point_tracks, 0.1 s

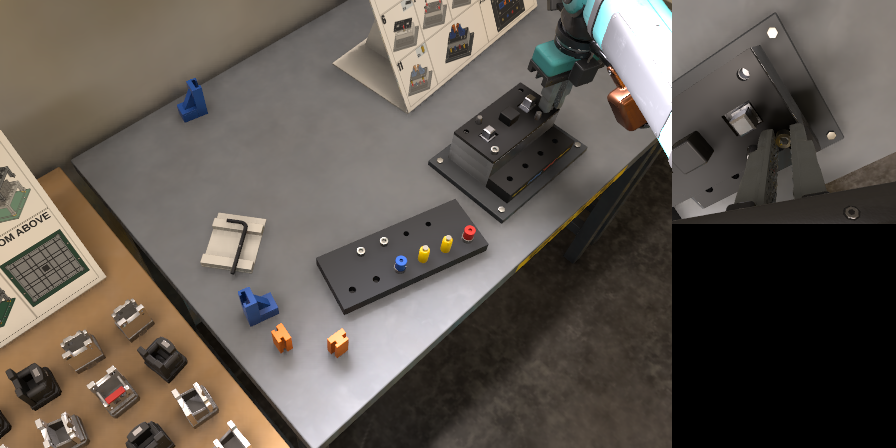R 355 -201 997, 1 54 84, 91 -35 21, 12. Camera 823, 0 -54 -84
0: (574.5, 43.1, 0.896)
1: (542.5, 103.6, 0.994)
2: (558.9, 97.7, 1.001)

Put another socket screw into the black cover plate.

0: (573.7, 43.9, 0.899)
1: (544.5, 102.7, 0.998)
2: (555.7, 100.3, 1.001)
